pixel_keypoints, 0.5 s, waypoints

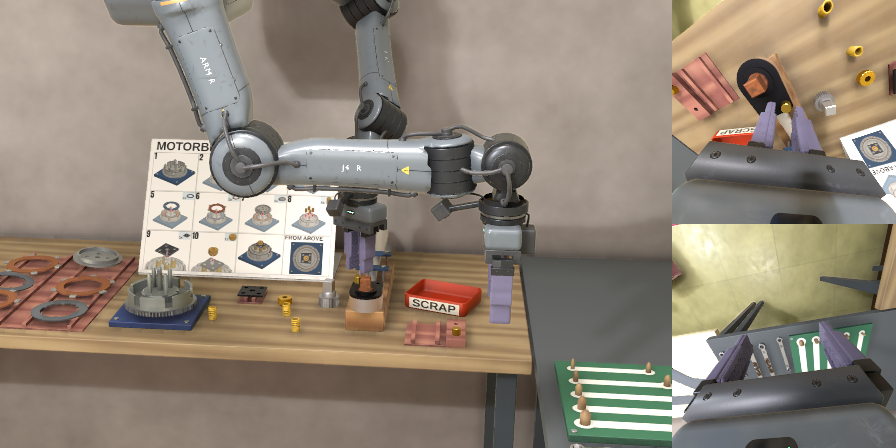R 235 112 1551, 0 96 29, 11 -29 95, 94. L 45 76 2040, 0 96 29, -72 -20 66, 25. Base. Camera 775, 0 -96 -29

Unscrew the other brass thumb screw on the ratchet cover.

R664496500 L521485504514570505527579503 B500500500
